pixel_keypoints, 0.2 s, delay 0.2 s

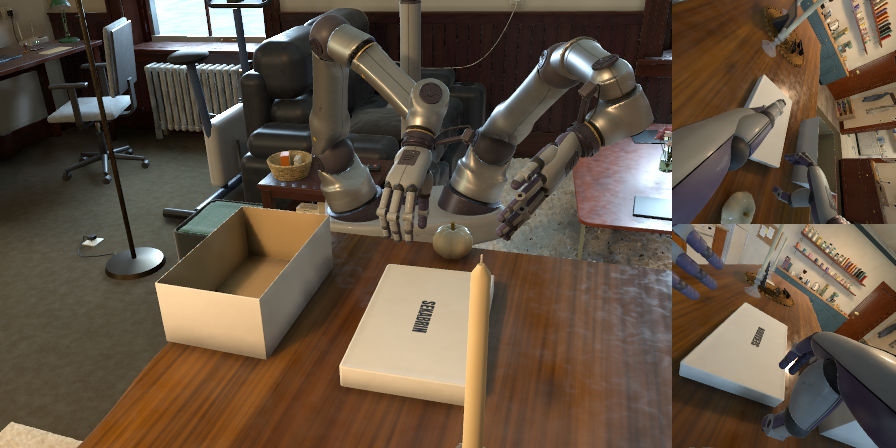R 144 8 1226, 4 95 30, -48 28 -83, 72, tips 17 7 137, 26 95 138, 5 96 138, -16 96 134. L 270 -94 1140, -93 2 37, 17 -86 47, 33, tips 61 -114 82, 33 -159 106, 6 -170 111, -22 -161 105. Camera 658, -6 -90 -44

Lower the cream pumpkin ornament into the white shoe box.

R613382536618463540599484533t500491500i501510500m500509500r499509500 L726409502655392505652434503i500500500m500500500r500500501
